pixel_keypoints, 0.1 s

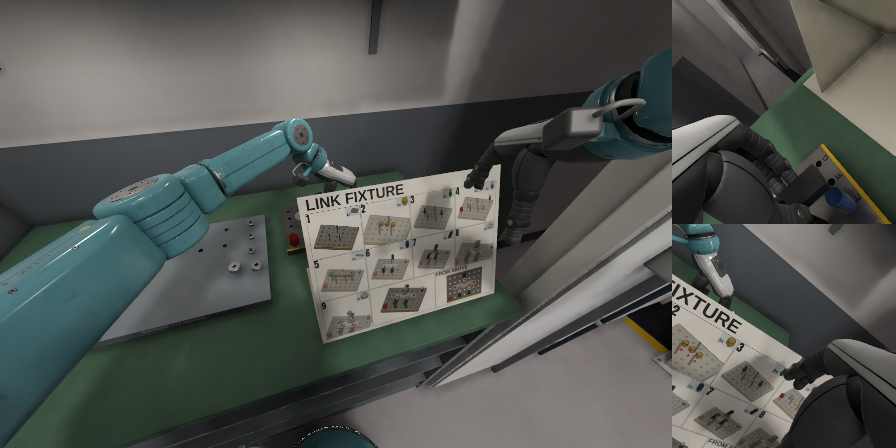R 218 -27 314, 0 72 69, 3 -69 72, 96, tips 15 -12 123, 21 106 124, 4 106 125. L 13 -51 613, 1 71 70, -96 19 -19, 19, tips 15 -29 124, 21 -62 125, 4 -63 126. Base. Camera 496, 0 -72 -69

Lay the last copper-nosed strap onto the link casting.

R708335500 L504419514500477515509475510t501483495i500510497m500505498 B500500500
